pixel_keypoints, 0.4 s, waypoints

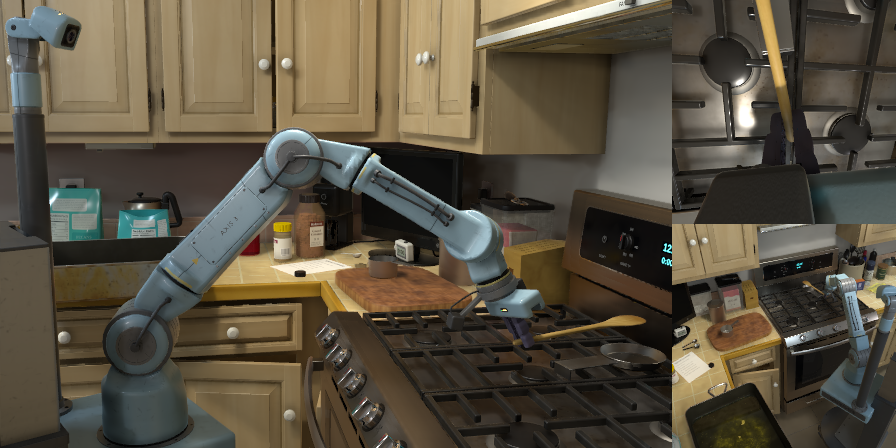R 316 195 1168, 45 89 11, 38 -8 -92, 9. Base. Camera 1390, 0 -99 -16

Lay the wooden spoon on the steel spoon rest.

R659612500687703494694705500 B500500500
